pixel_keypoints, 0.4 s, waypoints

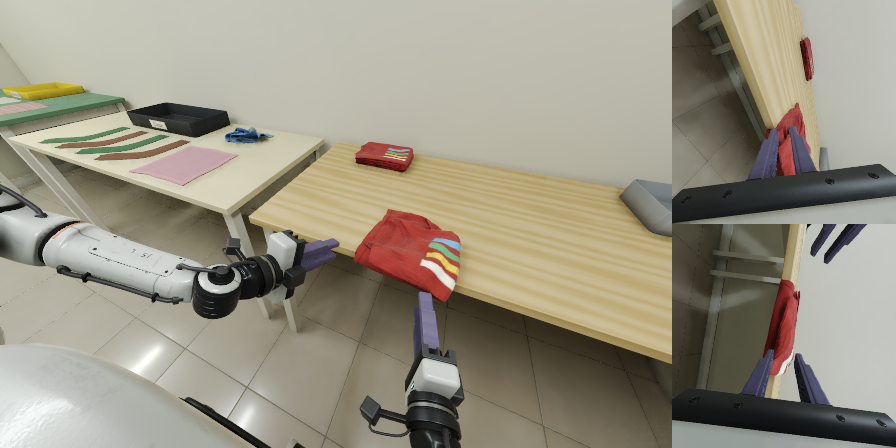R 176 168 467, 24 -55 80, 2 -82 -57, 38. L -12 59 534, 63 -15 76, 26 -89 -39, 22. Base. Head 24 40. Camera 448, 0 -76 -64

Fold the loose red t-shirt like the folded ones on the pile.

R539680561542613550546584547 L459490579498487574493502559 B500500500
